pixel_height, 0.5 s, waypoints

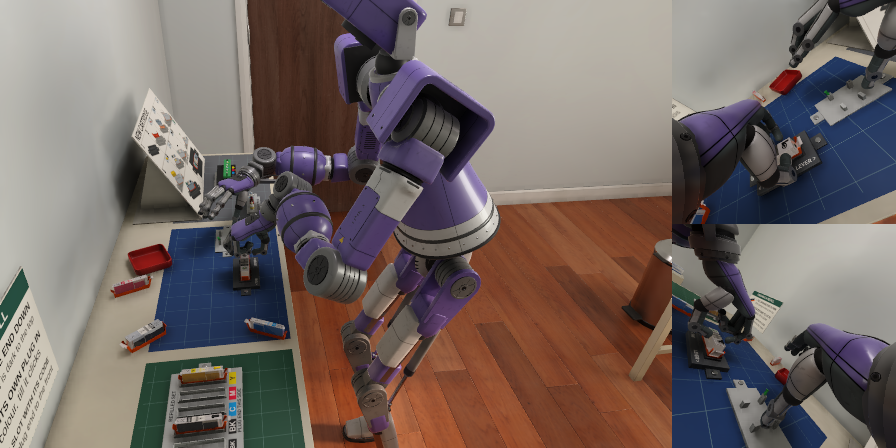R -273 699 1136, -32 77 -56, -38 -64 -66, 96, tips 15 -12 123, 21 106 124, 4 106 125, -13 107 122. L -194 734 1020, -5 100 -1, 98 5 19, 13, tips 18 -27 106, 17 -67 108, 6 -43 74, -10 -40 66. Base. Camera 773, 2 52 85, 100 -4 0

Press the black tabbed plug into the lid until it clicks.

Rt500500500 L240255041500501501501t500500500i500501500m500500500r500500499 B500500500
